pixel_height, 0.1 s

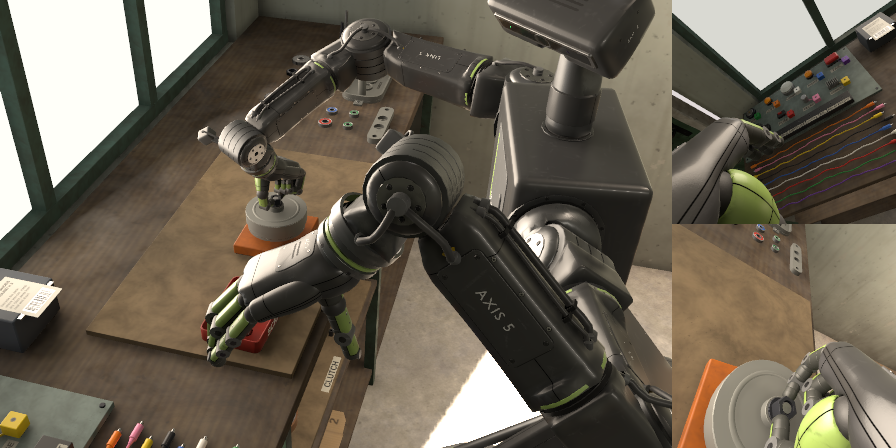R -106 872 1249, 1 100 1, 55 -1 84, 7, tips 18 32 106, 18 62 108, 6 45 63, -11 43 56, -22 42 51. L -38 519 519, 0 100 0, 99 0 -12, 96, tips 15 12 123, 21 -106 124, 4 -106 125, -13 -107 122, -28 -104 102. Base. Camera 976, 1 59 81, 100 -1 0

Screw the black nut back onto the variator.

R276204103500507500505t500495501i500504500m500500500r500500500l501499501 L288341457 B500500500
